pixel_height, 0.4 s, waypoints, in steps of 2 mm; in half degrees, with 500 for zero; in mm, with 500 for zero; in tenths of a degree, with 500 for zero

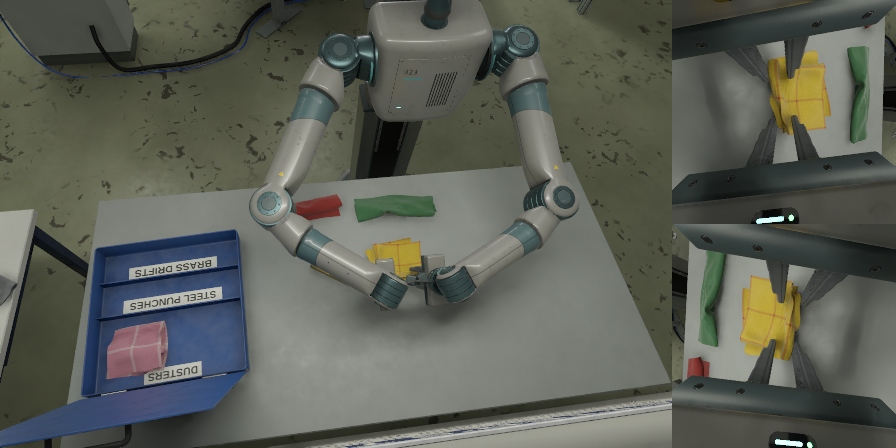R 183 1135 402, 11 90 43, 12 42 -90, 30. L 273 1133 409, -13 91 40, -11 -41 90, 28. Base. Camera 2045, 3 89 45, 100 -4 0

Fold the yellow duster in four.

R387281474486501499503 L419278475487500499504 B500500500
